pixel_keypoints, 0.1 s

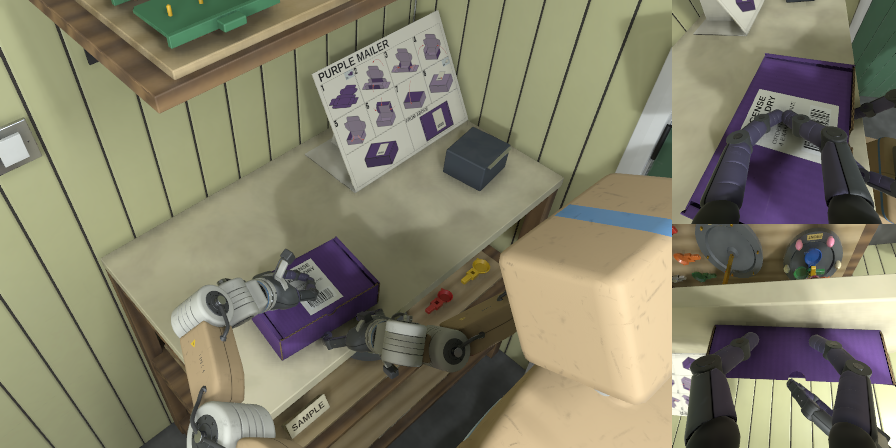R 19 200 1201, -38 4 92, -83 42 -37, 59, tips 0 -38 146, 0 37 146. L -57 111 1208, 47 -8 88, 80 47 -38, 0, tips 0 5 144, 0 -7 148. Base. Camera 1053, 0 -67 -74

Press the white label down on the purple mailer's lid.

R539662496529635497494666495t500500500i500500501 L435598497473585497465578498t500505500i500500498 B500500500
